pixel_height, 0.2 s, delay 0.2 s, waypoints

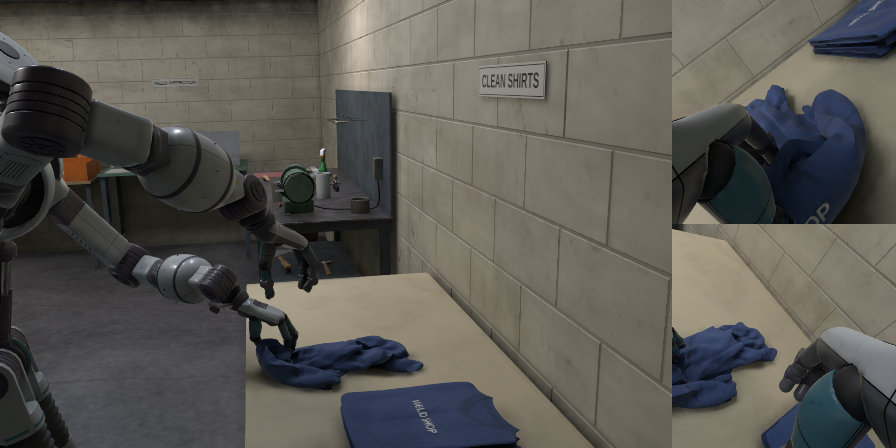R -124 450 1398, 0 100 0, 80 1 60, 70, tips 22 13 153, 30 103 155, 6 103 155. L -187 730 1668, 18 98 0, -98 18 3, 32, tips 21 -32 153, 30 -83 155, 6 -85 155. Base. Camera 774, -1 22 98, 100 3 0

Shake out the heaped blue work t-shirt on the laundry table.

R286285324500501500501t500499500i500500500m500500500 L276352043500500500516t500509500i500492499m500494499
